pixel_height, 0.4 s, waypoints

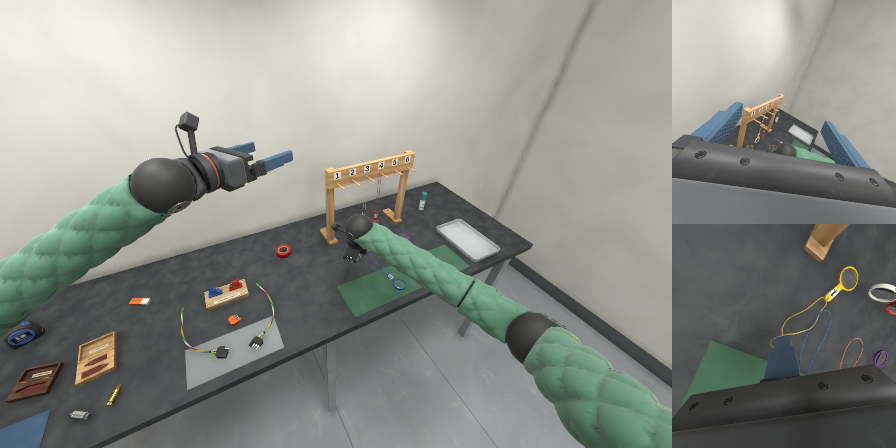R 64 729 717, -4 93 35, 37 -32 87, 0. L -144 240 539, 62 7 78, 79 -11 -61, 110. Camera 807, 0 63 78, 100 0 0

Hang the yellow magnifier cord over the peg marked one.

R353235147530454495501 L266151567500500500500
